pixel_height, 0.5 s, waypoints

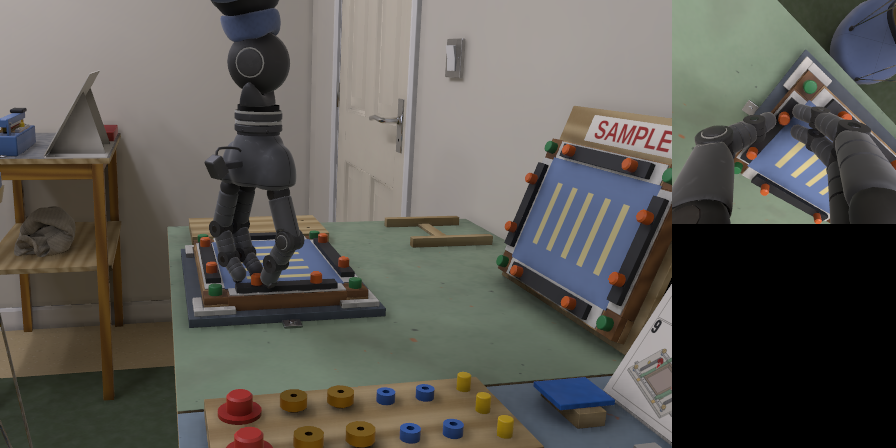R -95 273 900, 0 100 0, -76 0 64, 20, tips 0 -22 176, 15 21 178, -15 20 178. Base. Camera 339, 1 23 97, 100 -3 0

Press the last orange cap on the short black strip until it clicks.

R247250084500500500501t500499500i500501500m500499500 B500500500
